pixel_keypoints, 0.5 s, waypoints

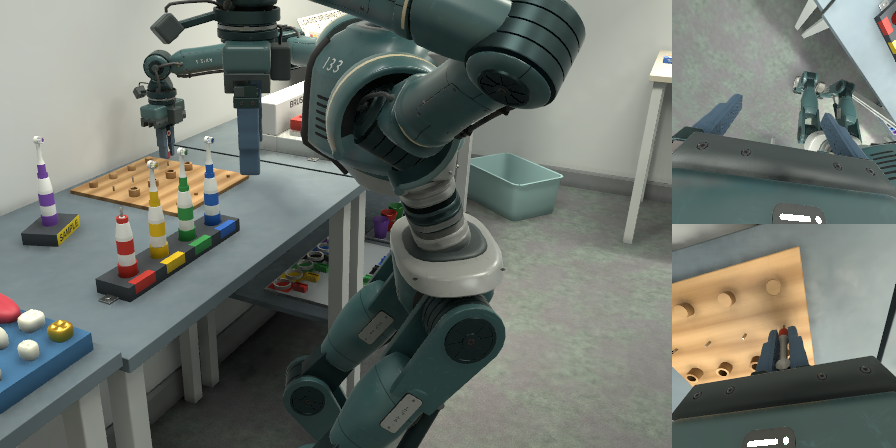R -409 -175 1711, -1 91 40, 43 -36 83, 13. L -95 -88 800, -1 92 40, -8 -40 91, 110. Base. Camera 1381, 1 -92 -40

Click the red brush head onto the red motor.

R320271440322352445327348439 L412221500 B500500500
